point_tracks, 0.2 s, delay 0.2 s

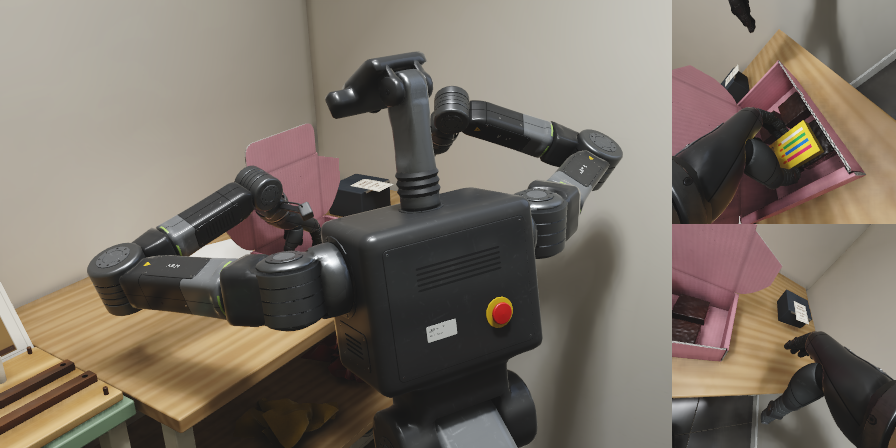R 180 -68 1654, 8 93 36, -42 -30 85, 96, tips 15 -12 123, 21 106 124, 4 106 125, -13 107 122, -28 104 102. L -67 80 1593, 0 91 42, -63 33 -71, 54, tips 15 -12 124, 23 -81 125, 6 -81 125, -10 -41 58, -21 -41 52. Base. Camera 701, -8 -93 -37
0: (417.5, 136.7, 1.610)
1: (434.1, 198.6, 1.605)
2: (405.9, 184.2, 1.704)
3: (0.015, -0.012, 0.123)
4: (0.021, 0.106, 0.124)
5: (0.004, 0.106, 0.125)
6: (-0.013, 0.107, 0.122)
7: (-0.028, 0.104, 0.102)
10: (301.0, 208.3, 1.543)
11: (290.3, 268.4, 1.567)
12: (313.9, 255.3, 1.619)
13: (0.015, -0.012, 0.124)
14: (0.023, -0.081, 0.125)
15: (0.006, -0.081, 0.125)
16: (-0.010, -0.041, 0.058)
17: (-0.021, -0.041, 0.052)
base: (0.000, 0.000, 0.000)

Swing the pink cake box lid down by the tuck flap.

0: (417.5, 136.8, 1.610)
1: (434.1, 198.7, 1.605)
2: (405.9, 184.2, 1.704)
10: (301.0, 208.3, 1.543)
11: (289.0, 269.1, 1.565)
12: (315.0, 254.7, 1.622)
13: (0.015, -0.009, 0.124)
14: (0.023, -0.084, 0.125)
15: (0.006, -0.084, 0.125)
16: (-0.010, -0.041, 0.061)
17: (-0.021, -0.041, 0.054)
